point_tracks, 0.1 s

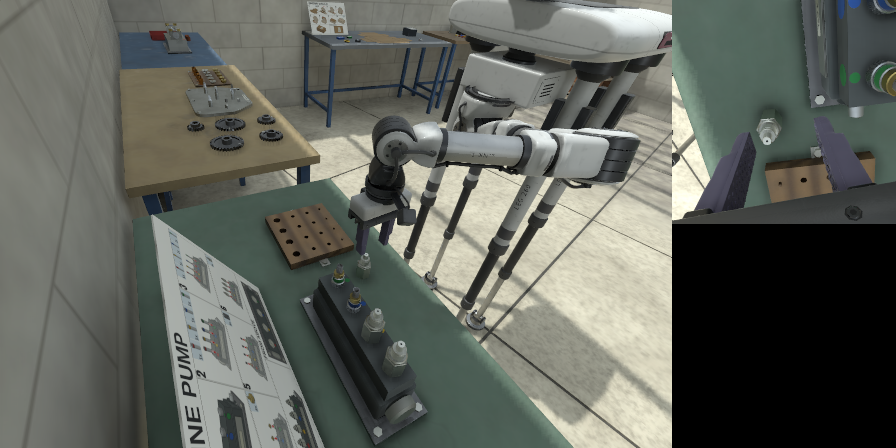R 75 39 649, -8 77 64, -84 30 -46, 49. Base. Camera 596, 8 -77 -64
0: (381.5, 193.7, 0.572)
1: (384.4, 236.7, 0.665)
2: (358.1, 247.6, 0.633)
base: (0.000, 0.000, 0.000)

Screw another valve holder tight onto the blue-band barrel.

0: (379.2, 193.0, 0.603)
1: (380.5, 232.7, 0.698)
2: (358.8, 246.1, 0.660)
